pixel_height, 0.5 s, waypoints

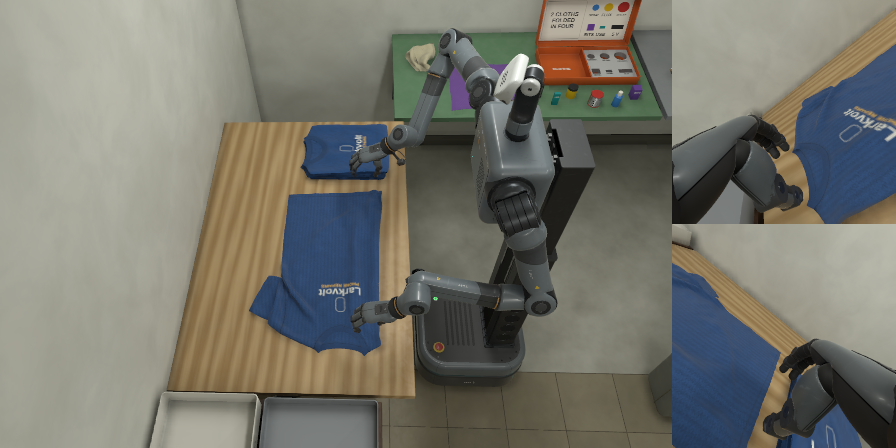R 34 1599 1371, -17 99 0, -99 -17 2, 63, tips 17 7 124, 27 86 125, 6 86 125, -16 86 121. L 28 1600 765, -17 99 0, 99 17 -1, 52, tips 17 -12 124, 27 -81 125, 6 -81 124, -16 -81 121. Base. Camera 1758, -4 81 58, 100 5 0

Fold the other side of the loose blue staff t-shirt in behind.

R324160249500500482499t500500500i500499500r500500500 L320304249500501482501t500500500i500499500m500500500r500499500 B500500500
